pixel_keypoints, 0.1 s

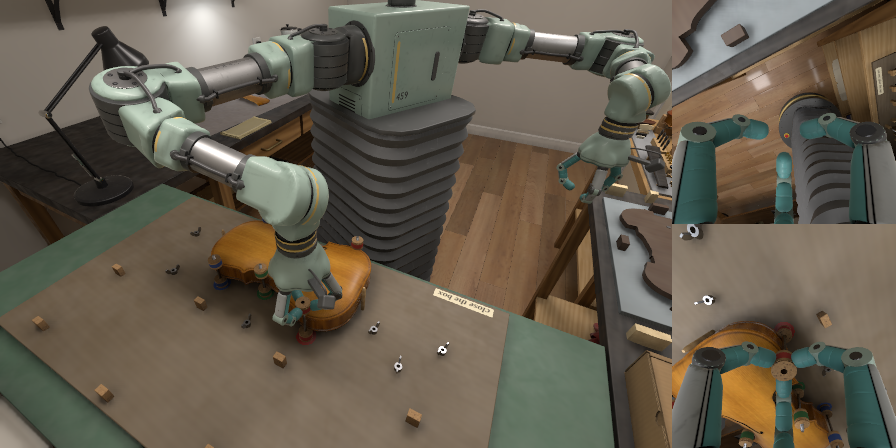R -57 148 576, 0 78 62, -100 0 1, 20, tips 0 -18 131, 15 9 131, -16 9 131. L 584 -71 785, 0 78 62, -40 57 -72, 38, tips 0 27 133, 23 -14 133, -23 -13 133. Base. Camera 1392, 0 -78 -62

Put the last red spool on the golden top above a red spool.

R463561516474631514461631514t500506497i491496494m509495494 L768384500744463503741446497t500500500i500500500m500500500 B500500500
